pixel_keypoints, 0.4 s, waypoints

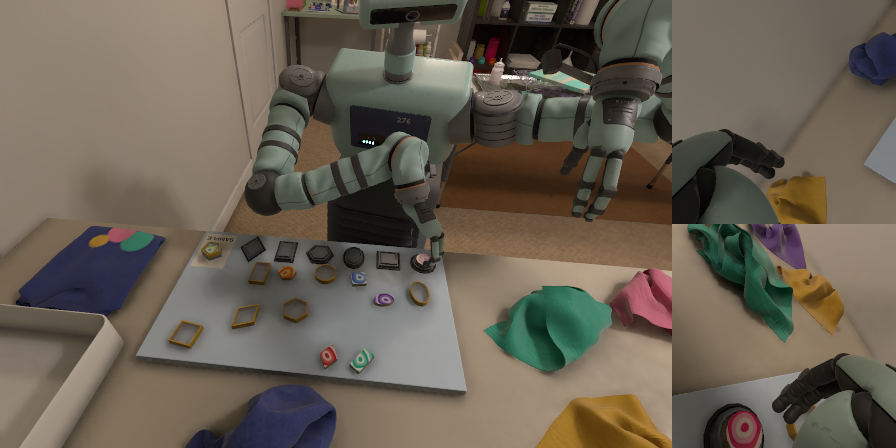R 178 57 704, -2 75 66, 43 60 -67, 39, tips 12 13 104, 18 64 105, 4 65 106. L 314 -47 451, -3 75 66, 28 -63 72, 81, tips 13 10 103, 18 -89 104, 3 -90 105. Base. Camera 560, 2 -75 -66

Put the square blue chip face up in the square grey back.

R532496450525546463530584447t501501500i500501500m500501500 L787310499726416500743479500 B500500500
